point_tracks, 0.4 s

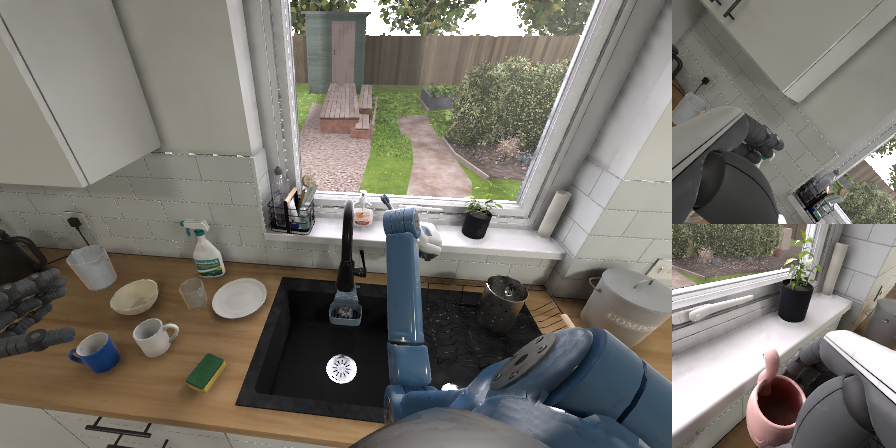R 258 90 1004, -12 53 84, 96 -16 24, 73, tips 22 18 177, 34 114 178, 9 110 178, -14 61 80, -31 59 72. L -483 139 492, 72 -30 62, 69 43 -58, 136, tips 21 15 175, 30 -148 177, 6 -149 178, -18 -150 173, -40 -147 146. Camera 1043, 0 -83 -56
0: (421.4, 231.5, 0.903)
1: (396.6, 251.3, 0.993)
2: (420.5, 246.4, 1.015)
3: (0.022, 0.018, 0.177)
4: (0.034, 0.114, 0.178)
5: (0.009, 0.110, 0.178)
6: (-0.014, 0.061, 0.080)
7: (-0.031, 0.059, 0.072)
10: (-57.0, 343.6, 0.417)
11: (59.1, 334.0, 0.446)
12: (48.3, 279.0, 0.537)
13: (0.021, 0.015, 0.175)
14: (0.030, -0.148, 0.177)
15: (0.006, -0.149, 0.178)
16: (-0.018, -0.150, 0.173)
17: (-0.040, -0.147, 0.146)

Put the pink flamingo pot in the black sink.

0: (414.6, 253.7, 0.880)
1: (389.8, 275.1, 0.957)
2: (406.5, 266.2, 0.994)
3: (0.023, 0.034, 0.176)
4: (0.033, 0.105, 0.177)
5: (0.009, 0.102, 0.176)
6: (-0.015, 0.061, 0.080)
10: (-57.7, 344.1, 0.416)
11: (58.6, 334.3, 0.446)
12: (47.7, 279.2, 0.537)
